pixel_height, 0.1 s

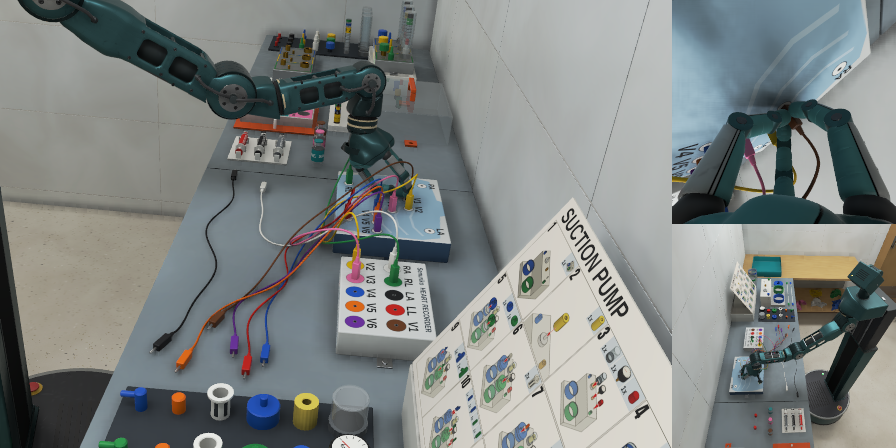R 192 642 1338, 65 76 -8, 76 -64 11, 4, tips 0 0 148, 13 8 152, -13 8 152. Base. Camera 705, 4 48 88, 100 -9 0

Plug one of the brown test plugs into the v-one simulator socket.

R401190064500500500503t500499499i500501499m500501499 B500500500
